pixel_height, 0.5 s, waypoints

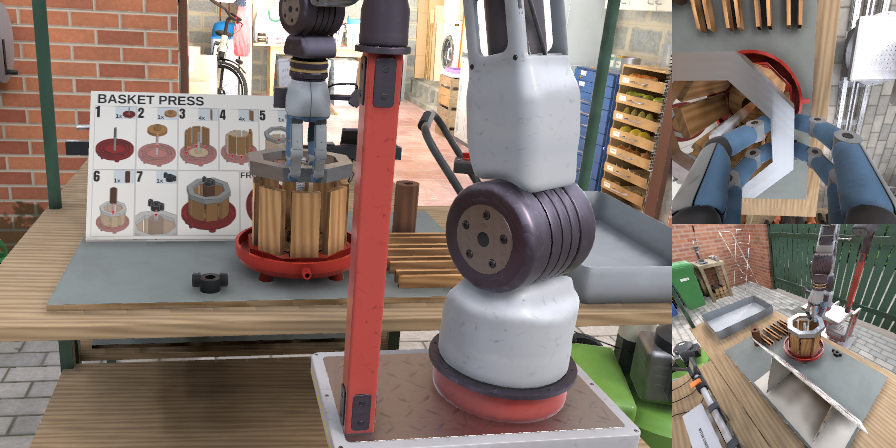R -39 266 1079, -1 100 4, 16 4 -99, 16, tips 19 -16 147, 18 16 146, -18 15 145, -18 -17 146. Base. Camera 472, 2 31 95, 100 -5 0

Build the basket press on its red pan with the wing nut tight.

R306174200501500500486t500535478i500455469m500457472r500545469 B500501500
